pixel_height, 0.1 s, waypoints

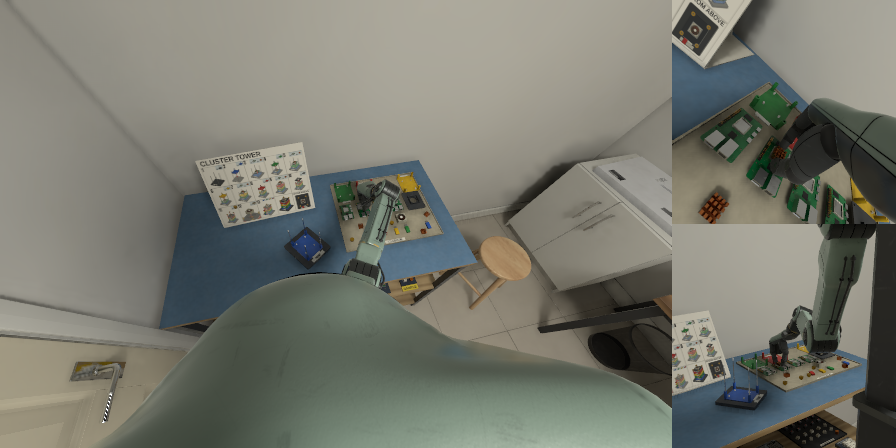R 127 837 629, 3 100 3, -33 -2 95, 9, tips 22 36 149, 21 75 150, 8 54 76, -14 52 68. Base. Camera 870, 0 85 53, 100 0 0

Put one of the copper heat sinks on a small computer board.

R362203033499500500507t498494500i499505500m500498509r500498508 B500500500
